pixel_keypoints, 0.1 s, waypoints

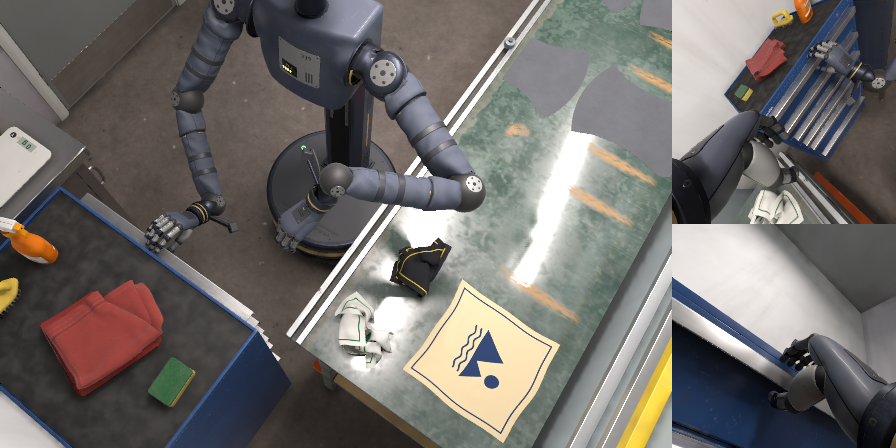R -461 72 1557, -57 79 -22, -6 -31 -95, 50, tips 15 15 125, 21 79 125, 4 81 125, -13 80 122, -27 82 109. L -94 17 1433, 2 38 92, 87 -46 18, 46, tips 14 -17 125, 21 -77 125, 4 -77 125, -12 -78 121, -27 -80 109. Base. Camera 1581, -2 -38 -92

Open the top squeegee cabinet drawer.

R354485499329542495322535505t500508499i500494500m500496500r500495500l500497500 L456479500472500500449518500t500500500i500501500m500501500r500500500l500501500 B499500500
